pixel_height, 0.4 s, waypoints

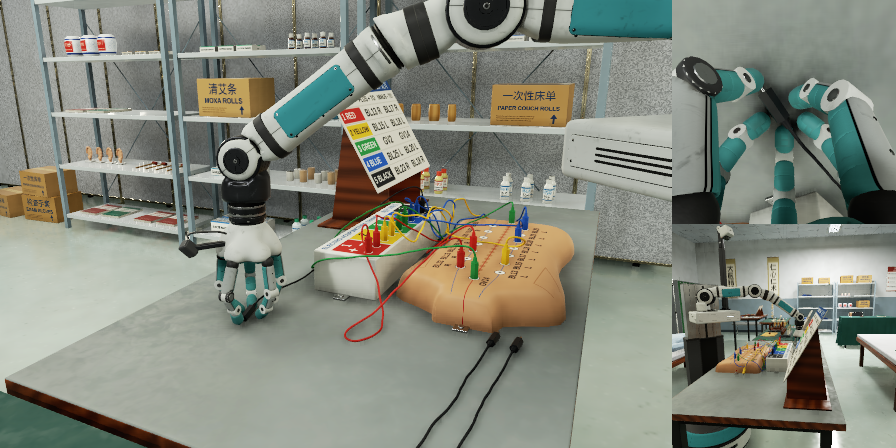R -146 379 842, 0 100 -2, 43 2 90, 38, tips 0 -40 146, 20 -6 147, 12 17 146, -12 17 147, -20 -6 146. Base. Camera 395, 0 27 96, 100 1 0

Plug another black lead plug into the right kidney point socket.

R251306016500500500492t500499500i500500500m496495500r504494500l500500500 B500500500
